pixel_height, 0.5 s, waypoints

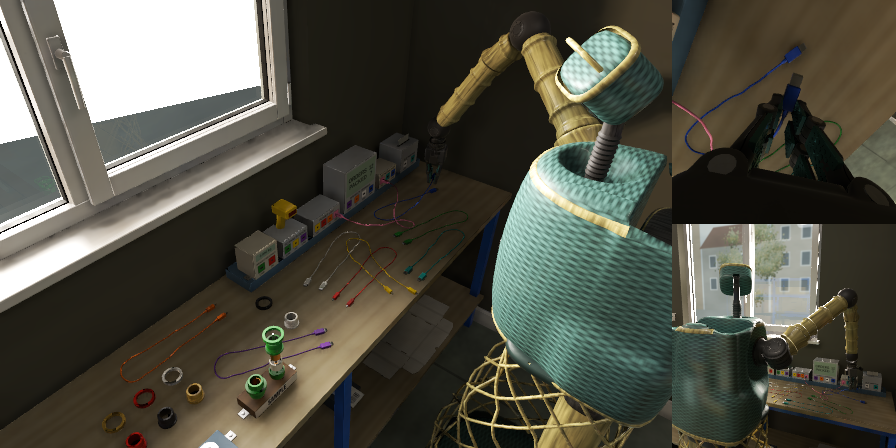R 406 1036 1738, 4 100 7, 94 -1 -35, 15. Camera 1162, 0 59 81, 100 -1 0

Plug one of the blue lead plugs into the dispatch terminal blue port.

R412183127501417500485
